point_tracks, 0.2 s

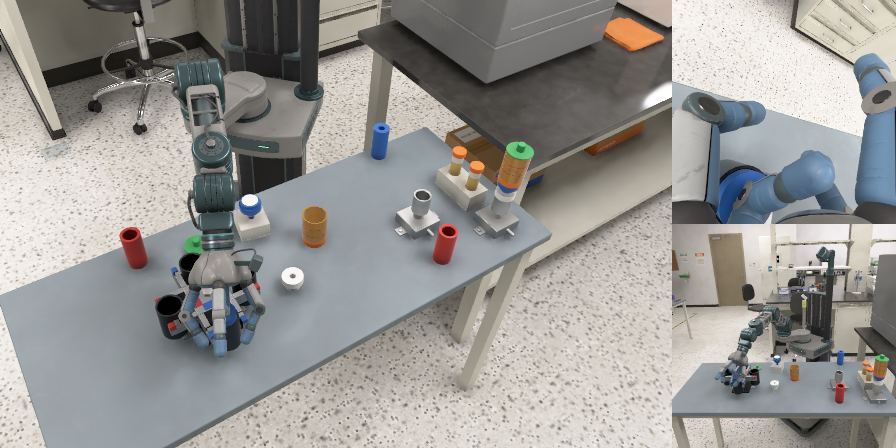R -202 205 1066, 7 100 1, -99 7 -11, 55, tips 0 -37 158, 93 0 158, 0 37 158, 26 0 95. Base. Camera 1055, 4 -69 -73
0: (218.9, 269.9, 1.065)
1: (244.2, 334.1, 1.071)
2: (202.3, 337.8, 1.062)
3: (0.000, -0.037, 0.158)
4: (0.093, 0.000, 0.158)
5: (0.000, 0.037, 0.158)
6: (0.026, 0.000, 0.095)
base: (0.000, 0.000, 0.000)

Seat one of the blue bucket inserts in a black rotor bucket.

0: (219.8, 276.6, 1.079)
1: (244.6, 340.3, 1.081)
2: (203.2, 343.9, 1.073)
6: (0.019, 0.000, 0.106)
